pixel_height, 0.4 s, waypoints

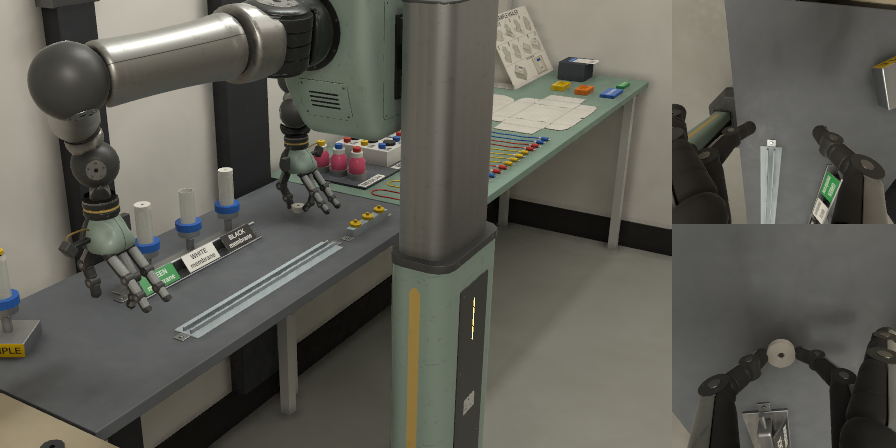R -99 766 2026, 2 100 -2, 84 -3 -54, 27, tips 0 -26 145, 23 98 133, 0 18 146, -23 98 133. L -388 668 1337, 2 100 -1, -84 2 54, 66, tips 0 43 145, 23 -102 129, 0 -41 146, -23 -103 129. Base. Camera 806, 0 38 93, 100 1 0

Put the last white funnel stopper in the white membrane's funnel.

R292176116500500500483t500522491i500492506m500467484r500494505 L112293138t500500500i500500500m500500500r500501500 B500500500
